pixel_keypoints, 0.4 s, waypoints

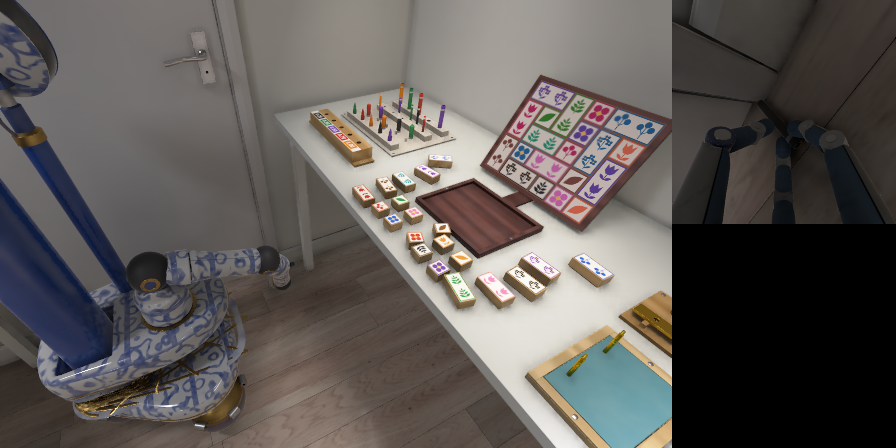R -294 262 1681, -28 9 96, 30 95 0, 16, tips 0 -22 147, 12 6 148, -12 6 149. Base. Camera 1312, -2 -76 -65

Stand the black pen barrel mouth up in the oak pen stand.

R442579481439573482440580482t500500500i495499498m505499498 B500500500
